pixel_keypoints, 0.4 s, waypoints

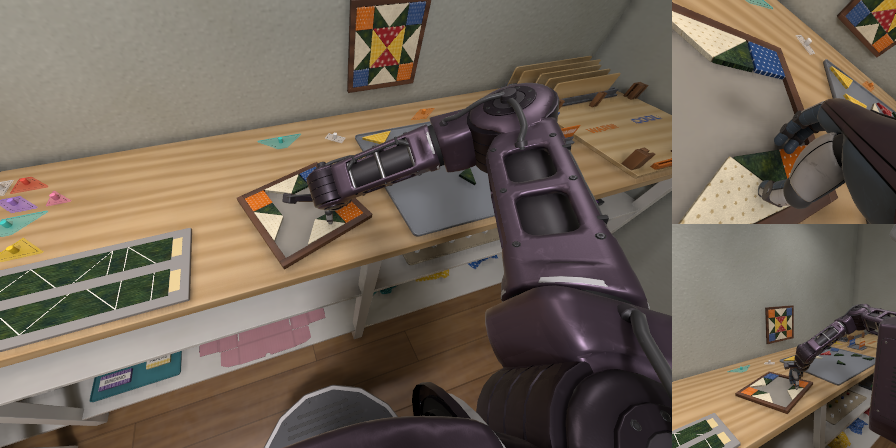R -10 -29 644, 0 62 79, 16 -78 61, 37, tips 12 14 104, 20 64 105, 5 64 105, -8 34 54, -18 34 48. Base. Head -17 52. Camera 515, 0 -62 -78

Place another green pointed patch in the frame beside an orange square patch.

R501403460498483453504446477t500489500i500512500m500512500r500500501l500500501
